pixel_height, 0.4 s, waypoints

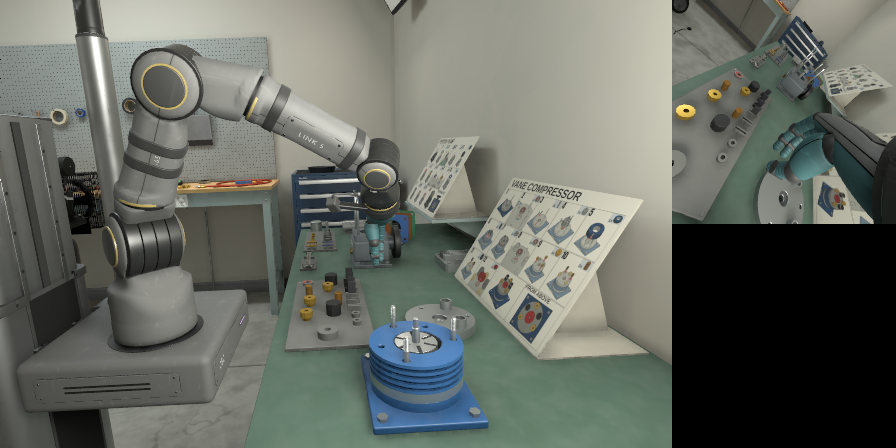R 69 218 726, 0 100 3, 16 -3 99, 14, tips 13 26 104, 20 53 106, 5 53 105. Base. Camera 368, -1 20 98, 100 4 0

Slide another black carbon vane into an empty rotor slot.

R352247134497481500501t500500500i500499500m500500500 B500500500
